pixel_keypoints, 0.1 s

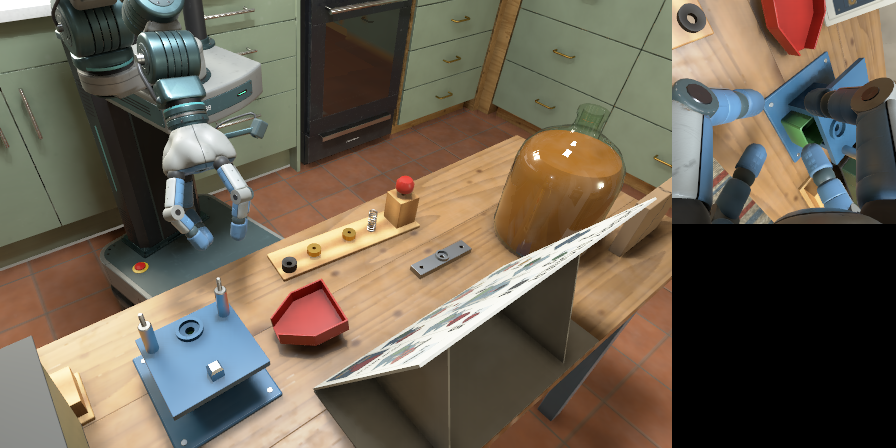R -172 12 699, 25 96 12, -58 25 -78, 53, tips 0 -35 157, 36 0 157, 0 36 157, -36 0 157. Base. Camera 1354, 5 -75 -66

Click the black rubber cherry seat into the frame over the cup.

R403385497432487532409511541t500503500i496500500m500496500r504500500 B500500500
